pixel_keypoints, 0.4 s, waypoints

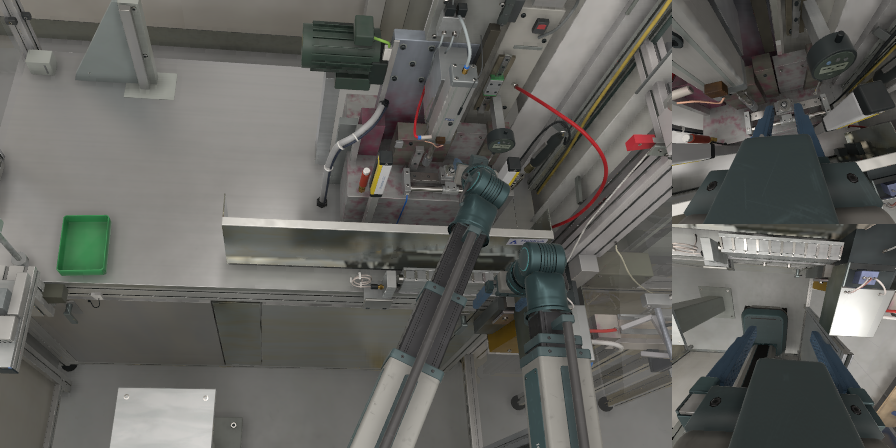R 342 170 1350, -10 44 89, 99 7 8, 80. L 288 -131 1418, 3 -29 96, 98 18 2, 29. Camera 2409, 10 -44 -89

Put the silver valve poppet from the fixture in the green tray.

R664612565 L624458563628440557607435557
